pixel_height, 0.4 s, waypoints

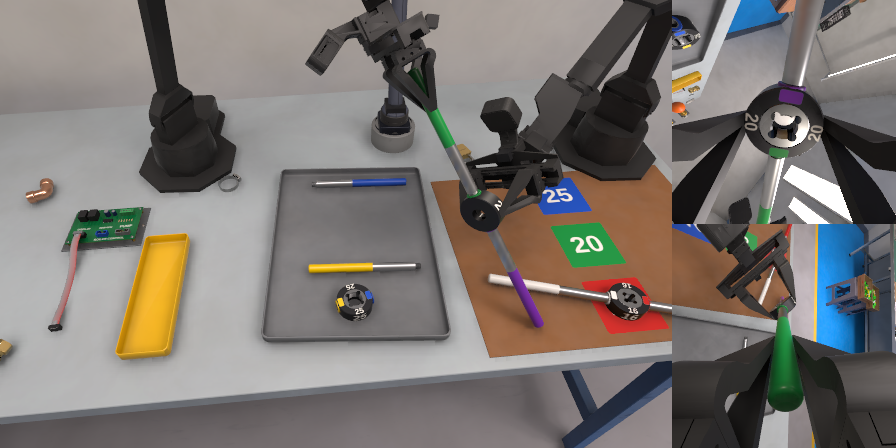R 112 330 506, 47 76 -44, 16 -56 -81, 15. L 203 461 438, -62 -2 -78, 67 -54 -52, 59. Camera 647, -2 75 67, 100 2 0

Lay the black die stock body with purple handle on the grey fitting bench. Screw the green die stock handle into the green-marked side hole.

R425103316531548473515 L482207186500500500490
